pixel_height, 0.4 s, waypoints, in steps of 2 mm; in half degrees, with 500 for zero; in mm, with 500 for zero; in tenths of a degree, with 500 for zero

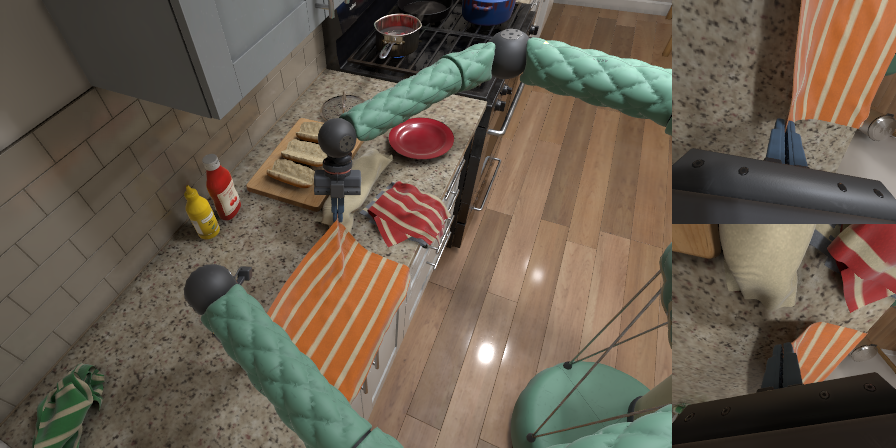R -64 826 717, -7 95 -31, 100 6 -3, 2. L -243 826 388, 10 99 0, 88 -9 -47, 2. Base. Camera 1366, -6 76 64, 100 8 0

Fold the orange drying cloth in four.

R351215280510491517498 L265345280508500515498 B500500500
